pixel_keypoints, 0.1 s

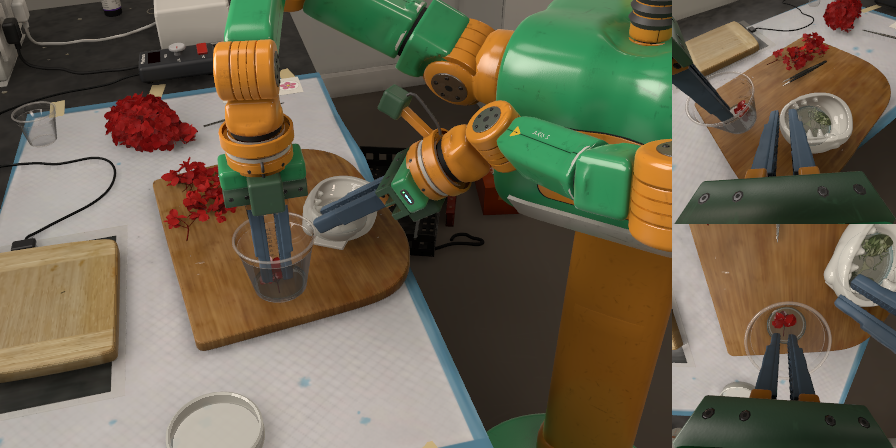R -64 47 788, 6 80 59, 98 -16 11, 10. L -8 -8 844, -73 33 60, 35 -57 74, 12. Camera 551, -6 -80 -59

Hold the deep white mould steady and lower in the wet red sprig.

R428440511428581510455574510 L575430500496478498488499502
